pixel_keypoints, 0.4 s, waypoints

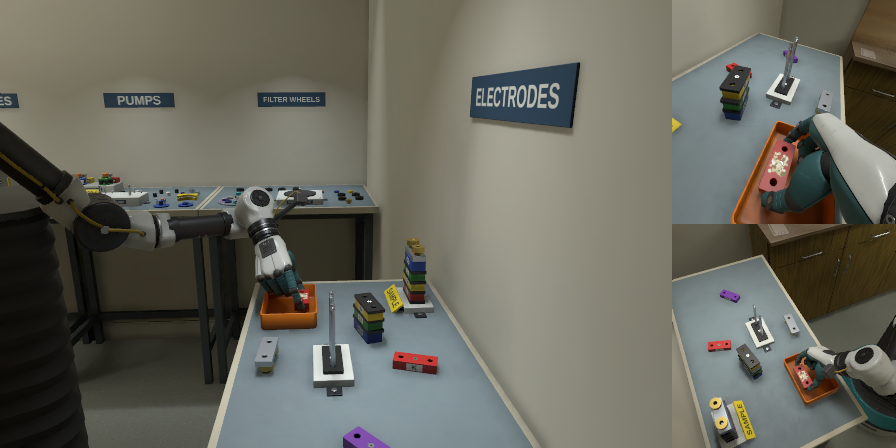R -74 151 970, 44 86 25, 5 25 -97, 46, tips 15 4 125, 15 86 125, 6 45 63, -10 43 56, -22 41 51. Base. Camera 432, 0 -97 -26

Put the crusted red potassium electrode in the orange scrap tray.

R437547504464612496463628512t500515500i501486499m500500500r500499500l501500500 B500500500
